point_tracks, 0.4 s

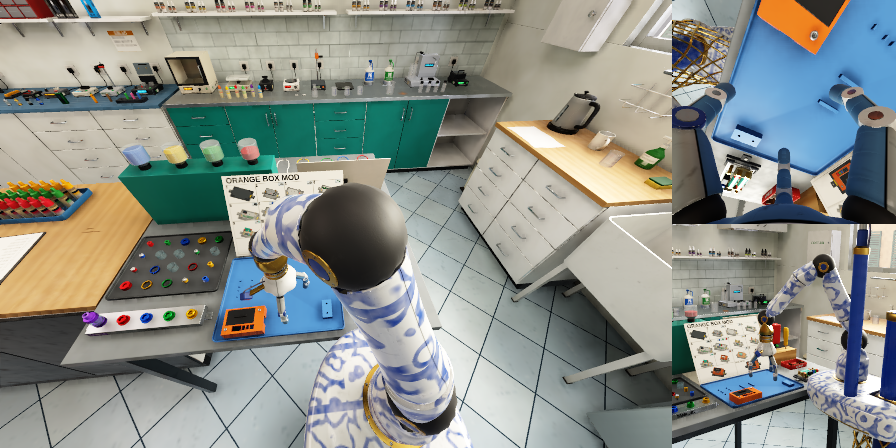R -148 216 670, 1 68 73, -10 -73 68, 114, tips 0 -67 147, 55 32 148, -55 32 148. Base. Camera 718, 0 -68 -73
0: (277.6, 275.1, 0.582)
1: (284.3, 318.4, 0.625)
2: (286.5, 275.6, 0.716)
3: (0.000, -0.067, 0.147)
4: (0.055, 0.032, 0.148)
5: (-0.055, 0.032, 0.148)
base: (0.000, 0.000, 0.000)

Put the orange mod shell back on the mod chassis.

0: (234.4, 286.0, 0.565)
1: (243.6, 331.5, 0.604)
2: (251.5, 283.4, 0.701)
3: (0.000, -0.069, 0.147)
4: (0.059, 0.034, 0.147)
5: (-0.059, 0.034, 0.147)
